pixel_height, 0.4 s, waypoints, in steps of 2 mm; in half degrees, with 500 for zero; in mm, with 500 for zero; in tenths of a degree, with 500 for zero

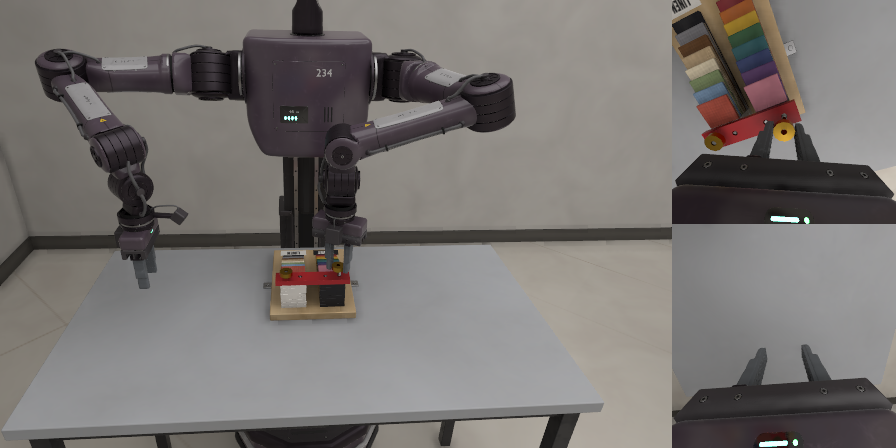R -385 581 846, 0 100 0, 8 0 -100, 49. L 22 583 905, 0 100 0, 93 0 -36, 29. Base. Camera 1553, 1 47 88, 100 -3 0

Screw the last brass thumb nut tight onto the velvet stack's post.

R147274486 L339263484500500500471 B500500500
